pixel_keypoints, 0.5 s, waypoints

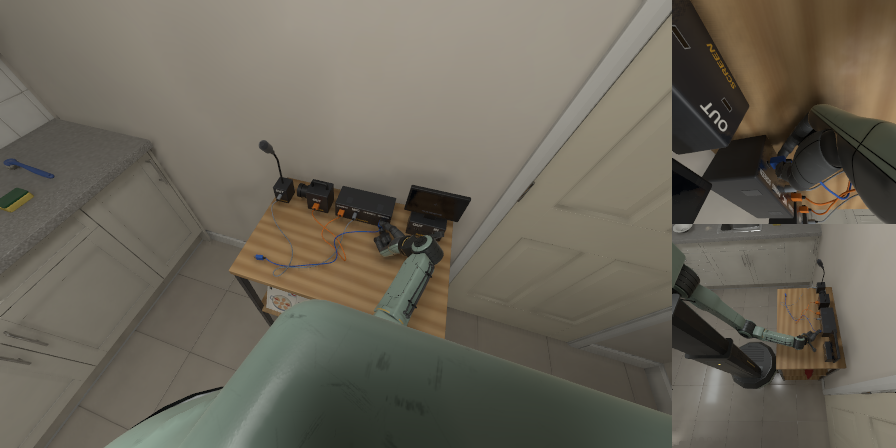R 173 11 981, -37 -66 65, -15 73 66, 0, tips 16 45 147, 22 69 149, 8 54 75, -14 52 67. Base. Head -71 53. Camera 1694, 0 -60 -80

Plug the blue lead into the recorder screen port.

R562534504546496505544503504t508525490i505474489m500500500r500500500 B500500500
